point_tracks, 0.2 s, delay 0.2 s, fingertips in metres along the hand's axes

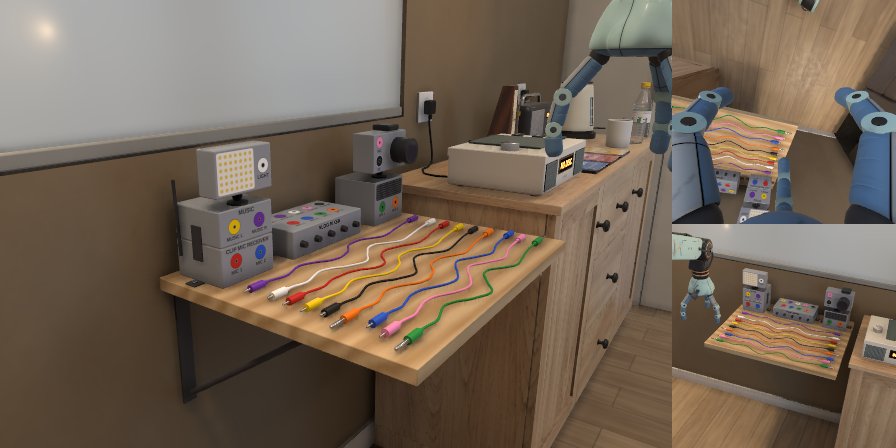R 299 -78 568, 0 96 28, -79 17 -59, 124, tips 0 -70 147, 61 35 147, -61 35 147. Base. Camera 348, 0 -96 -28
0: (645.9, 21.5, 0.534)
1: (659.2, 140.2, 0.610)
2: (592.0, 153.2, 0.525)
3 thumb: (0.000, -0.070, 0.147)
4 index: (0.061, 0.035, 0.147)
5 middle: (-0.061, 0.035, 0.147)
base: (0.000, 0.000, 0.000)

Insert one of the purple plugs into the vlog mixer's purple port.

0: (645.7, 21.2, 0.534)
1: (653.8, 141.0, 0.603)
2: (598.7, 151.6, 0.533)
3 thumb: (0.000, -0.060, 0.147)
4 index: (0.045, 0.026, 0.147)
5 middle: (-0.045, 0.026, 0.147)
